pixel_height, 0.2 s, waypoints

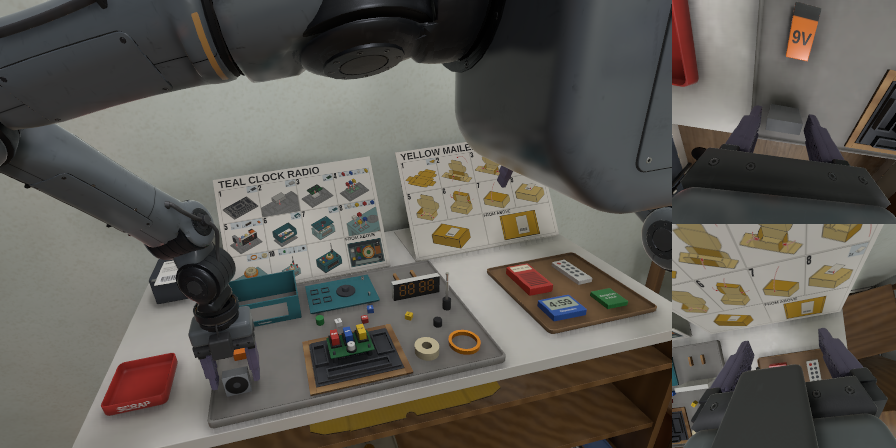R 420 343 909, -8 91 41, 98 0 18, 94. L -228 508 508, 0 100 0, 98 0 19, 60. Base. Camera 557, -4 42 91, 99 10 0

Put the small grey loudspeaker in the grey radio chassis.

R522176214 L234374050500500500460 B500500500
